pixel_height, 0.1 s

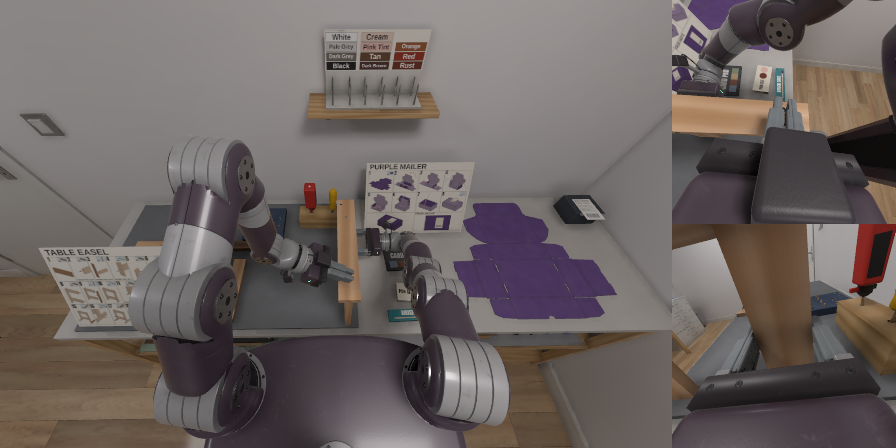R 39 797 514, -100 1 -1, -1 0 100, 70. L 31 625 299, 84 54 -5, -8 3 -100, 7. Base. Head -1 53. Camera 919, 0 80 60, 100 0 0

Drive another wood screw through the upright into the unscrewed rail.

R346241123500500500490 L347275291500500500499 B500500500
